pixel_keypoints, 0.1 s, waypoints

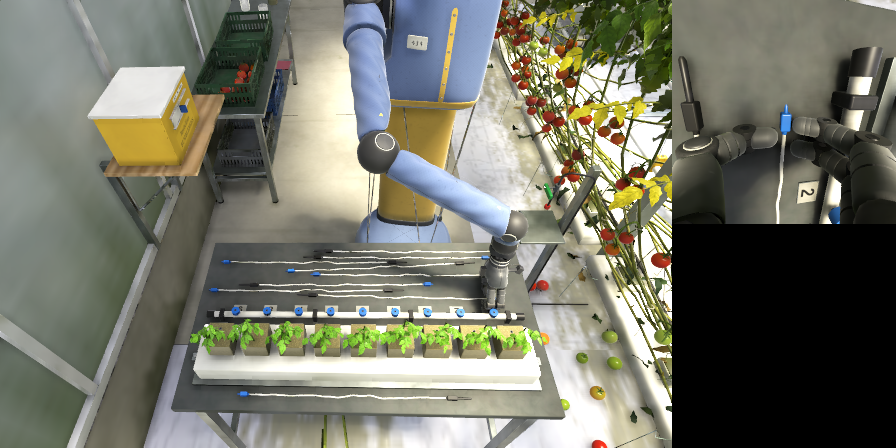R 515 256 1423, 3 77 64, -5 64 -77, 15, tips 0 -19 156, 15 19 160, -15 19 160. Base. Camera 2056, -4 -64 -77

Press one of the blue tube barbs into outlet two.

R656575503647605505650619499t500498503i500500500m500500500 B500501500
